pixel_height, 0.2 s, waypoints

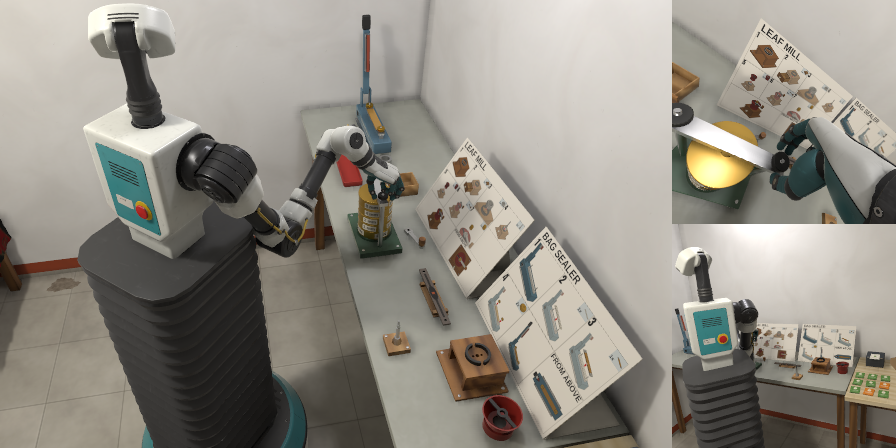R 134 993 1306, 0 100 0, 100 0 6, 34, tips 15 22 124, 24 71 125, 6 71 125, -10 40 63, -21 39 56. Base. Camera 1215, 0 65 76, 100 0 0

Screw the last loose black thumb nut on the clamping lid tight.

R382194223500398500504t500498500i500502500m500502500r500500503l500500503 B500500500
